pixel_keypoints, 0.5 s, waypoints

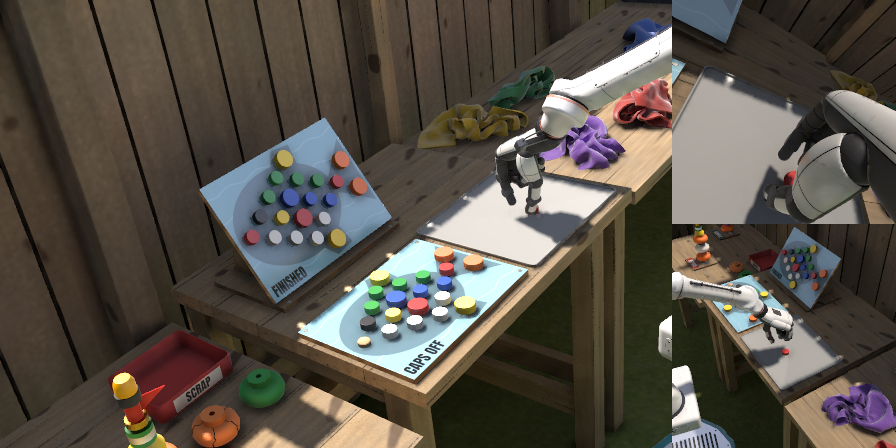R 406 -49 1831, 15 87 47, -49 -35 80, 21, tips 21 37 177, 22 96 178, 9 61 105, -14 57 94, -31 56 85. Base. Camera 1764, -16 -87 -47

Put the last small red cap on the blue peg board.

R689384520698462518685451521t500500500i500498500m500500500r500500500l500500500 B500500500
